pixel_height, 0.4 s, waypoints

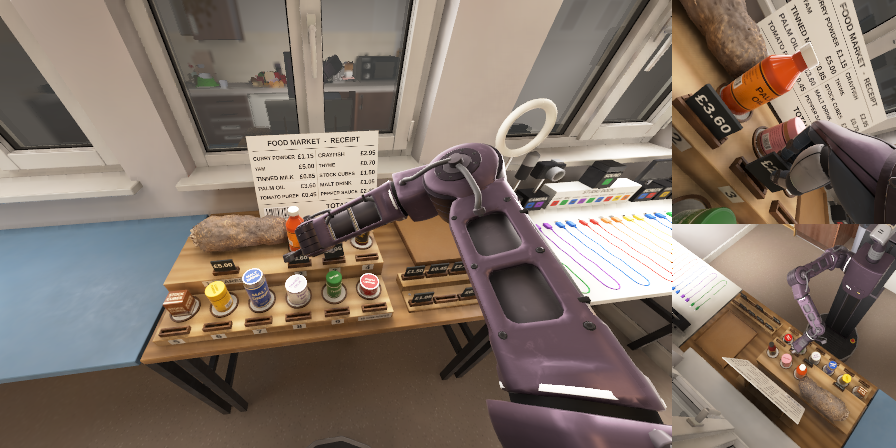R -13 458 434, 30 94 16, -13 -12 98, 0, tips 12 32 104, 20 44 106, 5 45 105, -9 35 47, -18 35 43. Base. Head -8 40. Camera 611, 0 65 76, 100 0 0

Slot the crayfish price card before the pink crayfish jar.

R329249141500500501500t502514495i498492497m500493497r500500500l500500500 B500500500
